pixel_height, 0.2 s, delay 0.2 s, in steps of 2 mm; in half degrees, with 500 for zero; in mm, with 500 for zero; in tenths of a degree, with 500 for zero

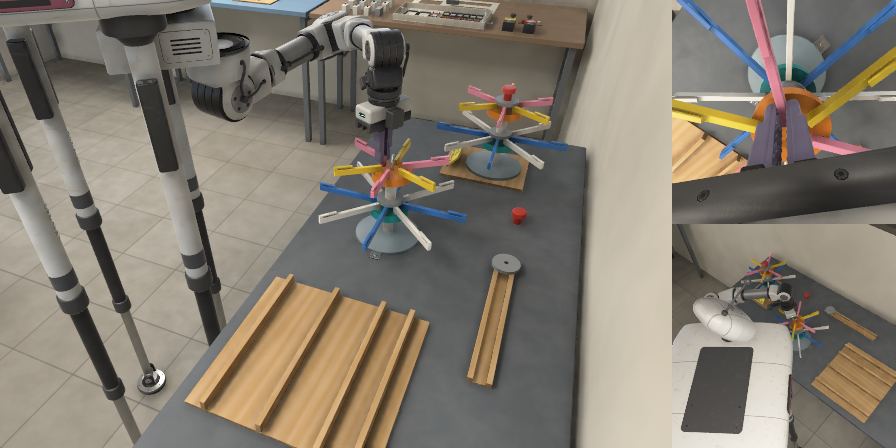R 96 540 944, 2 100 -3, 80 0 60, 7. Base. Camera 1538, 0 61 79, 100 1 0

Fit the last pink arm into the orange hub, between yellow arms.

R381156495498500499493 B500500500
